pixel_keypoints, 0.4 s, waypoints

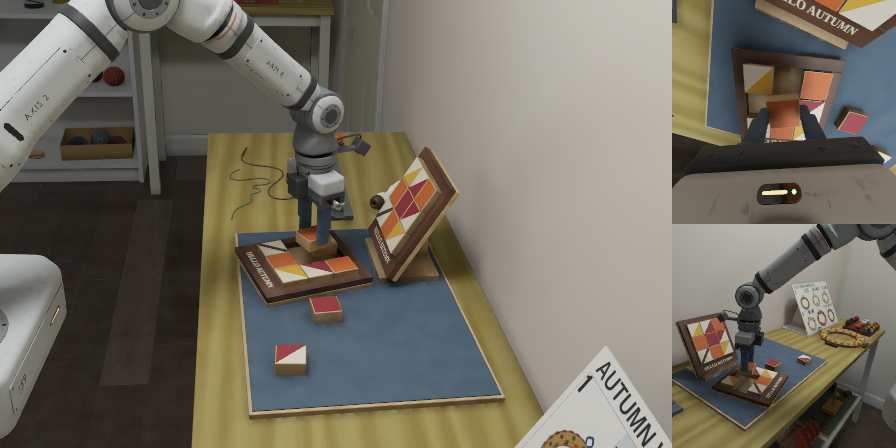R -39 12 1436, -4 88 47, 56 41 -72, 45. Base. Camera 780, 4 -88 -47

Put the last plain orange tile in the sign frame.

R464413525457494523468515525 B500500500
